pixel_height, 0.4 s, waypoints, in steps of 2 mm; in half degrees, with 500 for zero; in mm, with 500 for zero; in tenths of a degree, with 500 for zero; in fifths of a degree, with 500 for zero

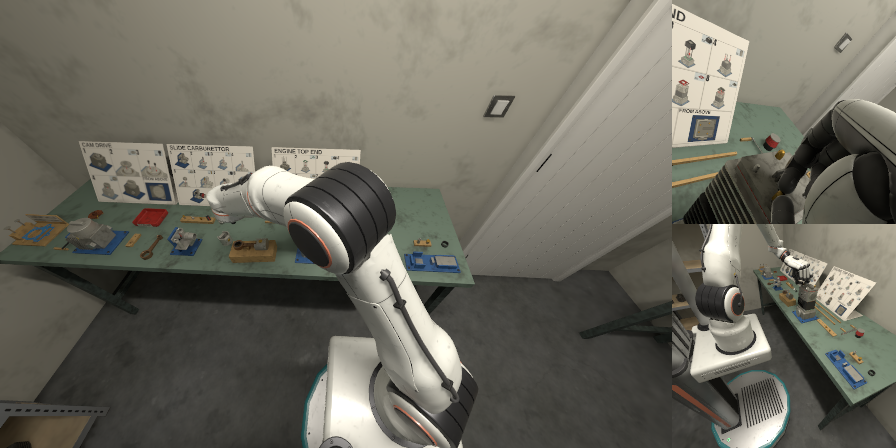R -111 597 542, 25 95 18, 78 -30 55, 0, tips 24 52 155, 26 77 156, 9 62 96, -14 58 85, -30 57 77. Base. Head 3 49. Camera 1634, 0 76 65, 100 0 0

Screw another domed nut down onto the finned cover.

R303217517497576513500t503510495i502492495m500500495r500501495l500502496 B500500500
